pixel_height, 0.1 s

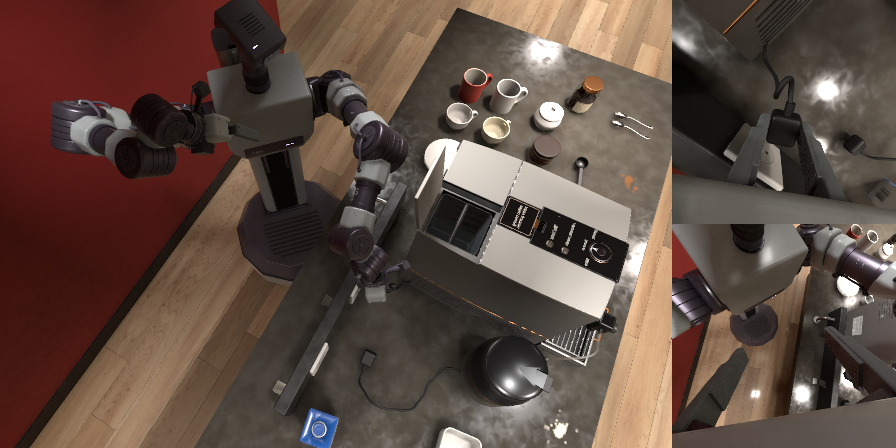R -238 816 568, 33 85 41, 94 -33 -8, 104. L 108 1177 317, 18 98 -5, 2 -5 -100, 35. Camera 1268, -1 91 41, 100 1 0

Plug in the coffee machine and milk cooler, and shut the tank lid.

R231138453 L378289094509534516494
